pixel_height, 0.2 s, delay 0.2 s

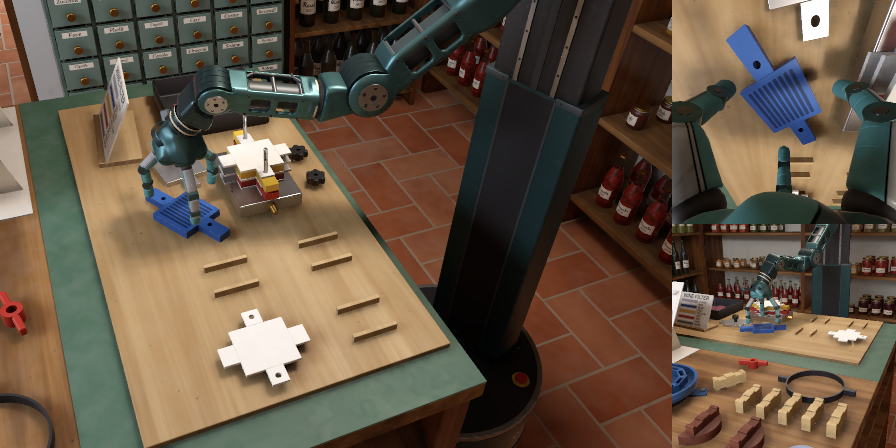R -240 789 980, 0 100 0, 100 0 -10, 121, tips 0 -69 152, 60 35 152, -60 34 153. Base. Camera 856, 4 65 76, 100 -6 0

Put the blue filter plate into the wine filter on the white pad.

R185204042500499500490t500509500i495497500m504498500
